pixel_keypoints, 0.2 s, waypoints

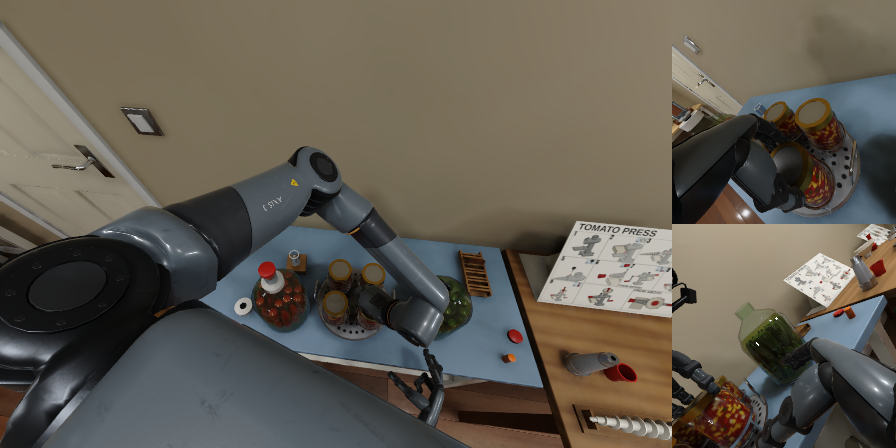R 201 380 651, -42 -57 71, 90 -34 26, 96, tips 17 -12 122, 29 101 125, 6 106 124, -13 41 66. L 106 234 686, 2 58 82, 67 60 -44, 65, tips 18 -6 124, 27 -88 125, 6 -87 125, -14 -43 56. Base. Head 25 53. Camera 833, 0 -60 -80

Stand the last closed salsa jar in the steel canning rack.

R606784499555725499591694499t500499499i500503499m500500500r500500500 L542601512545637515527609505t504462493i499520499m500517496r500500500 B500500500
